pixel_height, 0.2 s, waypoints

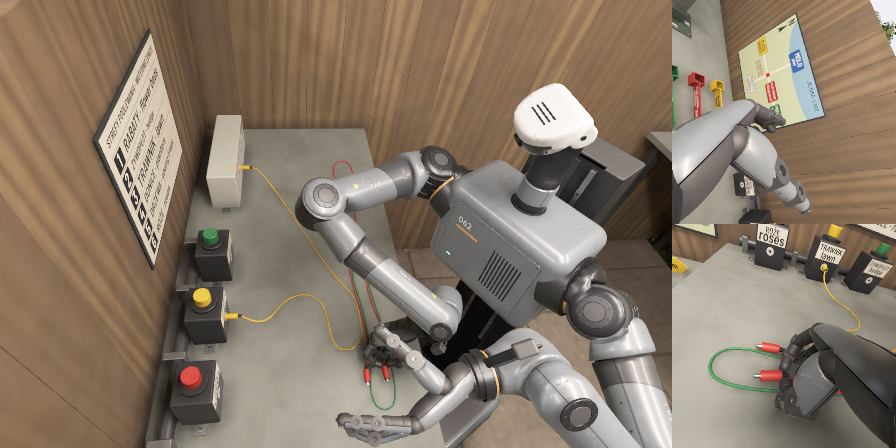R 170 927 404, -2 94 -34, -97 7 24, 0, tips 16 34 107, 25 57 108, 6 44 72, -13 40 64. L 71 516 210, -92 -8 38, 38 -39 84, 96, tips 17 13 122, 29 -106 123, 6 -107 125, -18 -107 121. Base. Camera 931, 5 73 68, 100 -6 0

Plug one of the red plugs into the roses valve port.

R383364007500500500501t503510495i499491495m500500495r500500495 L365375414 B500500500
